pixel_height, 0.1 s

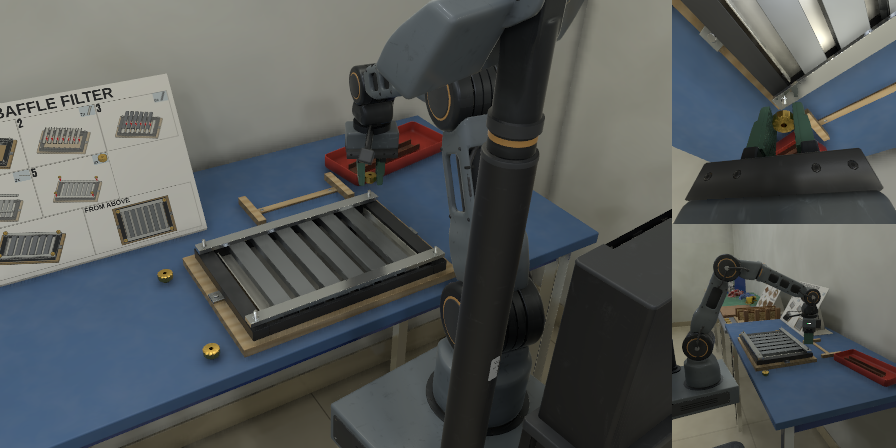R 72 689 1195, 0 100 0, -100 0 -5, 23. Base. Camera 766, 1 56 83, 100 -1 0

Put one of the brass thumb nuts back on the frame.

R368180065499495501477 B500500500
